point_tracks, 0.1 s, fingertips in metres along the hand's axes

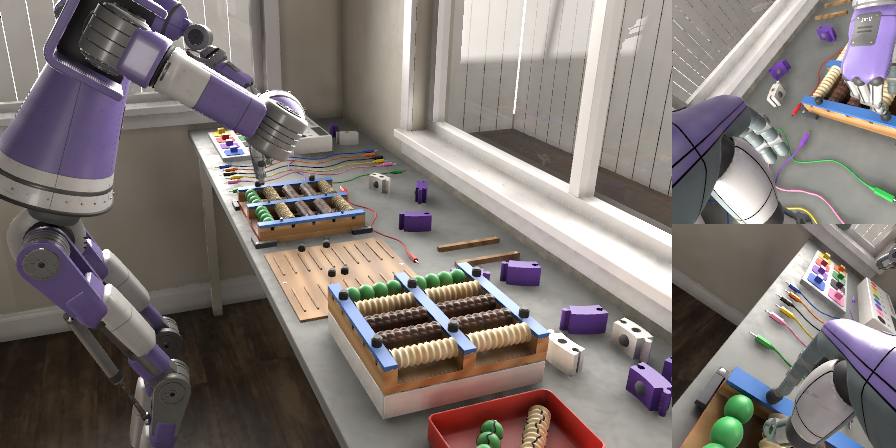R -192 -119 1654, 1 92 39, -32 -37 87, 14, tips 15 26 124, 15 68 126, 6 42 72, -10 40 66. L -262 -300 1774, 1 92 39, -98 -7 19, 61, tips 15 -9 124, 21 -85 125, 4 -85 125, -12 -85 122. Base. Camera 611, -1 -92 -39
0: (256.1, 129.3, 1.607)
1: (260.2, 177.8, 1.639)
2: (257.3, 173.7, 1.669)
3 thumb: (0.015, 0.026, 0.124)
4 index: (0.015, 0.068, 0.126)
5 middle: (0.006, 0.042, 0.072)
6 ring: (-0.010, 0.040, 0.066)
10: (235.1, 67.1, 1.727)
11: (224.1, 111.4, 1.782)
12: (252.4, 112.6, 1.766)
13 thumb: (0.015, -0.009, 0.124)
14 index: (0.021, -0.085, 0.125)
15 middle: (0.004, -0.085, 0.125)
16 ring: (-0.012, -0.085, 0.122)
base: (0.000, 0.000, 0.000)

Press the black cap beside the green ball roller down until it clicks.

0: (256.7, 133.7, 1.609)
1: (260.7, 182.1, 1.641)
2: (257.8, 177.9, 1.671)
3 thumb: (0.015, 0.025, 0.124)
4 index: (0.015, 0.067, 0.126)
5 middle: (0.006, 0.043, 0.073)
10: (235.1, 67.1, 1.727)
11: (224.1, 111.4, 1.782)
12: (252.5, 112.6, 1.766)
16 ring: (-0.012, -0.084, 0.122)
